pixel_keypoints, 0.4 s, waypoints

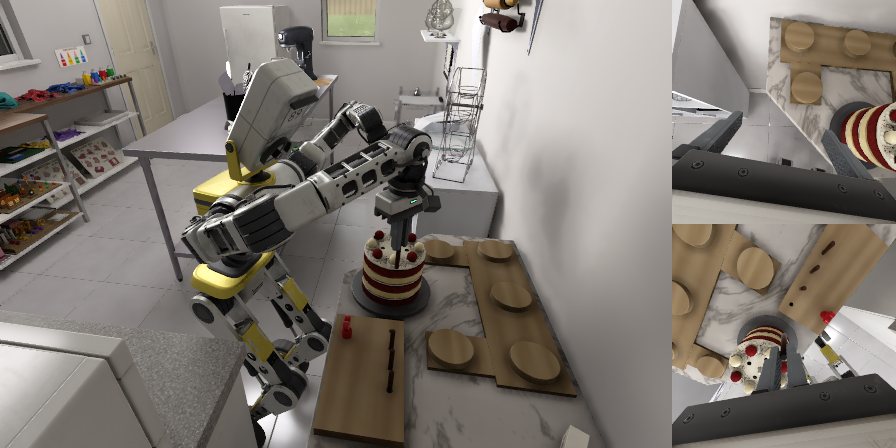R 133 37 758, 0 85 53, -81 31 -49, 10. L 196 -127 1101, 48 82 32, -32 50 -80, 110. Base. Camera 676, 0 -85 -53

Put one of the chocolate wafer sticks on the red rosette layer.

R566408647564476633557480639 L546384500 B500500500
